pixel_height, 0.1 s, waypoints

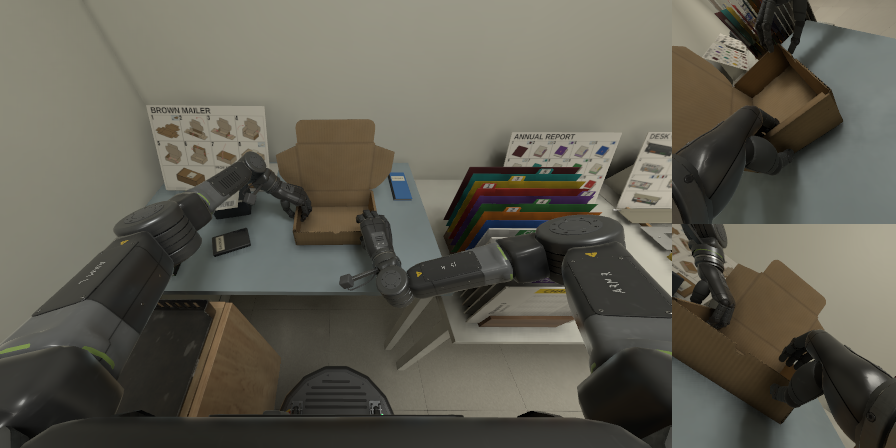R 75 507 419, -13 69 71, -12 -72 68, 38, tips 15 20 124, 21 73 125, 4 73 125, -12 73 122, -27 75 109. L -126 559 516, 7 100 0, -100 7 2, 5, tips 16 -38 123, 21 -58 125, 5 -58 124, -12 -59 121, -27 -59 109. Base. Head 0 49. Camera 586, 0 75 66, 100 0 0

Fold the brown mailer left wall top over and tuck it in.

R361229079500500500499t500500500i500500500m500500500r500500500l500500500 L298217026500499501495t500492497i500506498m500504498l500500500 E503498
